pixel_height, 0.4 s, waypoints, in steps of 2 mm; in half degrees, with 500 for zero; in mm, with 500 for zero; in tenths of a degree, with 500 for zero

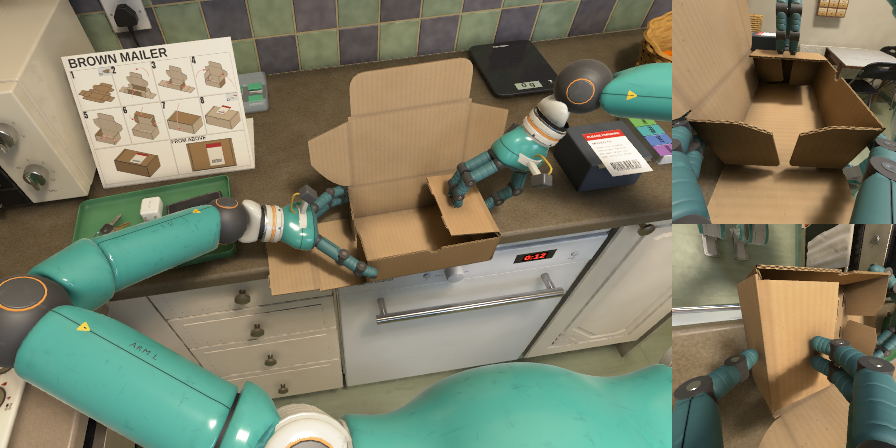R 208 587 505, -48 87 -10, -86 -49 -15, 55, tips 0 -36 146, 12 36 147, -12 36 146. L 15 617 471, 92 35 16, 18 -1 -98, 126, tips 0 91 136, 12 -90 137, -12 -86 140. Base. Camera 1617, -4 79 62, 100 5 0

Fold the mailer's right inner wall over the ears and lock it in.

R470202510503500482499t500500500i500499500m500501501 L361228499501501500499t500498501i500503502m500501500 B500500500
